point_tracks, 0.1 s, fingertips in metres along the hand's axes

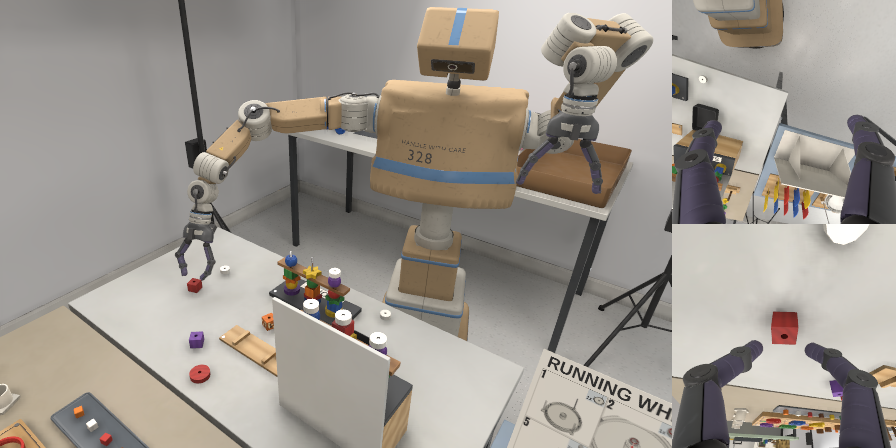R -407 141 1316, -15 98 11, 94 17 -28, 43, tips 0 -30 146, 0 30 146. L 465 -87 962, -2 88 47, 96 15 -23, 126, tips 0 75 146, 0 -74 147. Base. Camera 1630, 1 -87 -49
0: (197.6, 231.1, 1.303)
1: (183.5, 270.0, 1.325)
2: (202.3, 274.5, 1.308)
3 thumb: (0.000, -0.030, 0.146)
4 index: (0.000, 0.030, 0.146)
10: (572.3, 125.2, 0.906)
11: (595.4, 186.0, 0.945)
12: (520.3, 177.3, 0.979)
13 thumb: (0.000, 0.075, 0.146)
14 index: (0.000, -0.074, 0.147)
base: (0.000, 0.000, 0.000)

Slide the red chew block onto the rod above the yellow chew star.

0: (197.8, 233.9, 1.307)
1: (183.6, 272.7, 1.329)
2: (202.7, 277.2, 1.311)
10: (572.2, 125.2, 0.906)
11: (595.3, 186.1, 0.945)
12: (520.3, 177.3, 0.979)
